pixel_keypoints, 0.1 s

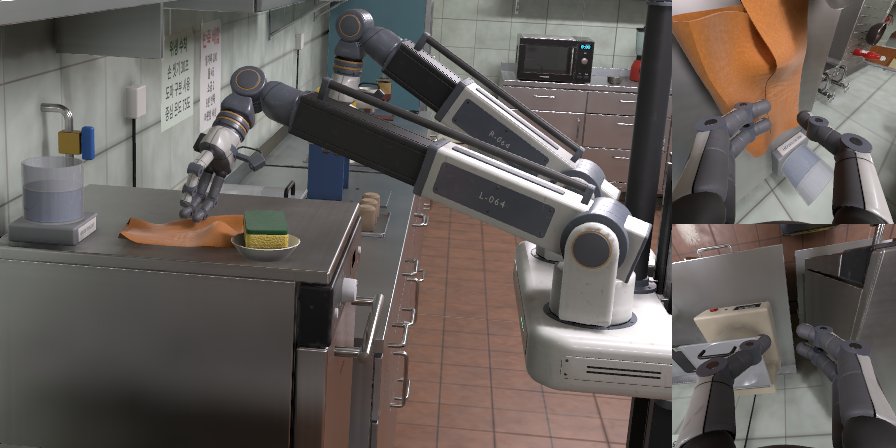R -3 -160 2114, -16 95 27, -20 24 -95, 28, tips 0 -23 146, 12 22 147, -12 22 147. L -241 -30 1711, -37 83 -41, -5 -46 -89, 28, tips 0 23 145, 12 -22 146, -12 -22 146. Camera 1632, 4 -97 -25

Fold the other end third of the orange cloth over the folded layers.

R507295500500379501495384499t500499500i500500500m500500500 L384366502353448505360468509t500500500i500499500m500500500
